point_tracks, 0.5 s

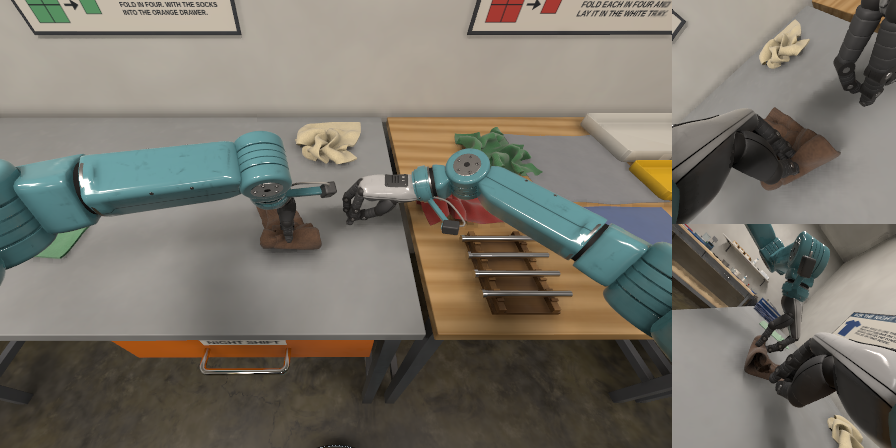R 35 -14 582, -49 52 70, -86 -42 -30, 0, tips 11 44 121, 25 50 126, 3 52 126. L -96 15 575, 5 79 61, 24 59 -77, 4, tips 15 -34 125, 22 -52 126, 9 -53 125. Base. Head 0 49. Camera 1316, 0 -66 -75
0: (389.4, 178.9, 0.498)
1: (356.4, 218.1, 0.584)
2: (348.1, 213.9, 0.579)
3: (0.011, 0.044, 0.121)
4: (0.025, 0.050, 0.126)
5: (0.003, 0.052, 0.126)
10: (276.5, 177.3, 0.501)
11: (287.5, 234.1, 0.566)
12: (286.2, 226.9, 0.584)
13: (0.015, -0.034, 0.125)
14: (0.022, -0.052, 0.126)
15: (0.009, -0.053, 0.125)
base: (0.000, 0.000, 0.000)
head: (0.001, 0.850)

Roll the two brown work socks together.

3: (0.010, 0.042, 0.121)
4: (0.023, 0.049, 0.125)
5: (0.003, 0.051, 0.126)
10: (272.6, 163.0, 0.548)
11: (285.5, 222.8, 0.582)
12: (284.6, 219.7, 0.600)
13: (0.020, -0.075, 0.103)
14: (0.018, -0.025, 0.111)
15: (0.005, -0.041, 0.118)
